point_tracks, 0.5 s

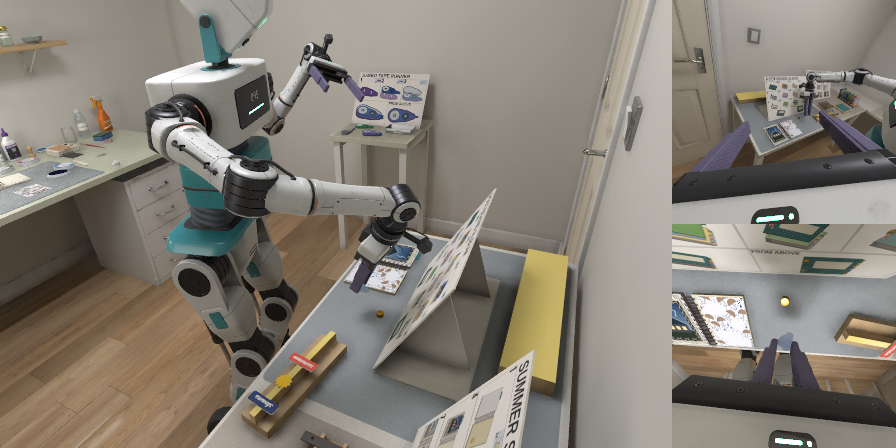R 56 140 1006, -29 70 65, -55 44 -72, 25. L 24 -418 1337, 39 71 -59, -81 -4 -59, 128. Base. Camera 704, -6 -87 -49
0: (376.1, 248.4, 0.928)
1: (363.1, 276.9, 1.022)
2: (353.6, 286.9, 0.990)
10: (328.3, 72.3, 1.408)
11: (323.4, 85.7, 1.294)
12: (360.6, 96.3, 1.381)
base: (0.000, 0.000, 0.000)

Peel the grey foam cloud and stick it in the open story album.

0: (380.0, 243.5, 0.947)
1: (373.8, 270.1, 1.046)
2: (361.0, 276.3, 1.027)
10: (328.3, 72.4, 1.408)
11: (323.4, 85.8, 1.294)
12: (360.7, 96.3, 1.381)
